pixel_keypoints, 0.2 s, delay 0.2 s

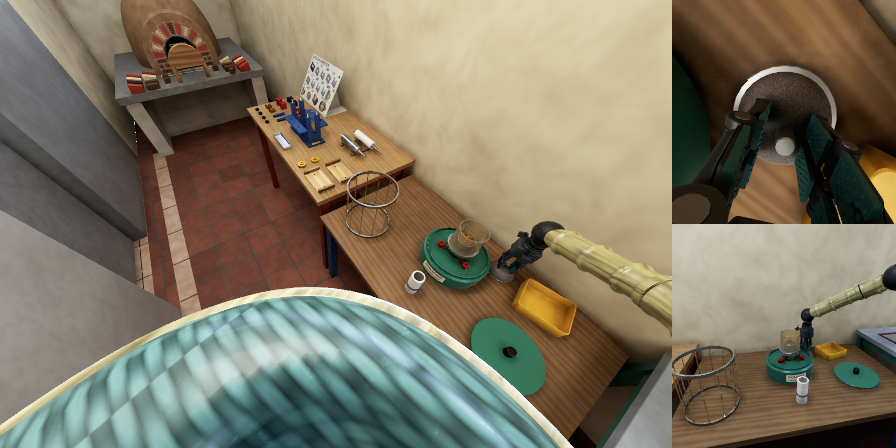R 725 173 950, 0 61 79, 85 42 -32, 34. Base. Camera 1622, 0 -61 -79

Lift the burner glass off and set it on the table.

R693532472 B500500500
